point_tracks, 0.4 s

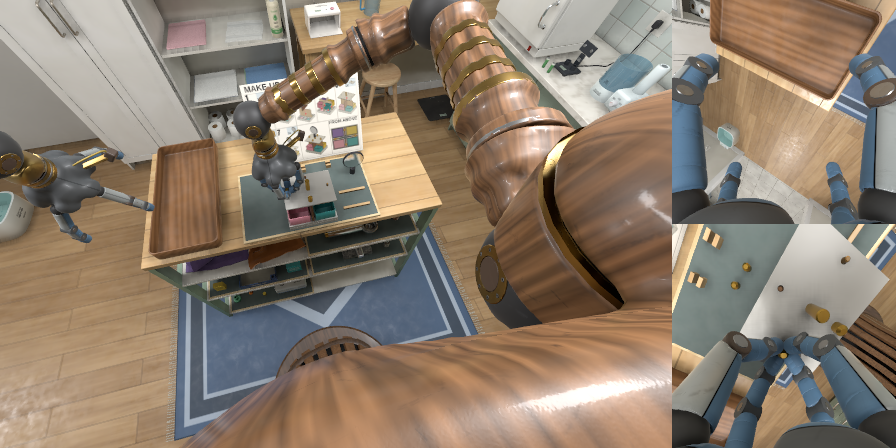R -154 -109 876, 12 43 89, 3 90 -44, 8, tips 0 -14 177, 13 0 178, 0 13 178, -14 1 178. L -585 -71 695, -19 13 97, 96 25 15, 195, tips 0 110 179, 110 0 179, 0 -110 179, -110 0 179. Camera 1733, 0 -48 -88
0: (274.1, 164.5, 0.769)
1: (286.3, 184.6, 0.882)
2: (285.9, 192.0, 0.870)
3: (0.000, -0.014, 0.177)
4: (0.013, 0.000, 0.178)
5: (0.000, 0.013, 0.178)
6: (-0.014, 0.001, 0.178)
10: (63.6, 181.2, 0.578)
11: (146.0, 205.6, 0.711)
12: (52.2, 182.7, 0.679)
13: (0.000, 0.110, 0.179)
14: (0.110, 0.000, 0.179)
15: (0.000, -0.110, 0.179)
16: (-0.110, 0.000, 0.179)

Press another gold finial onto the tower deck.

0: (274.0, 164.6, 0.769)
1: (286.3, 184.0, 0.883)
2: (285.9, 192.7, 0.869)
3: (0.000, -0.017, 0.177)
4: (0.016, 0.000, 0.178)
5: (0.000, 0.016, 0.177)
6: (-0.017, 0.001, 0.178)
10: (63.7, 181.3, 0.578)
11: (146.1, 205.7, 0.712)
12: (52.3, 182.7, 0.679)
